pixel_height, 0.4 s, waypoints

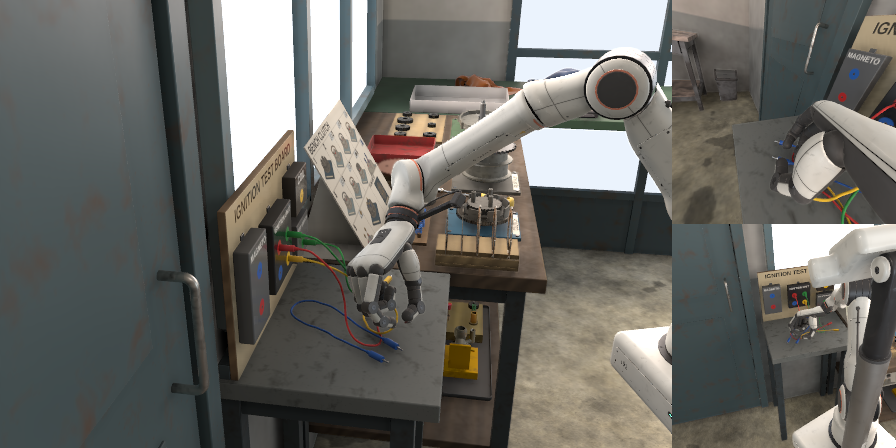R 109 684 1074, 19 89 -42, -76 -14 -63, 8, tips 25 45 155, 25 88 157, 9 61 105, -14 57 94, -30 56 84. Base. Camera 724, 0 41 91, 100 1 0

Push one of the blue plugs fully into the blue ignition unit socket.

R390340015500500500499t500500500i500500500m500500500r500500500l500500499 B500500500
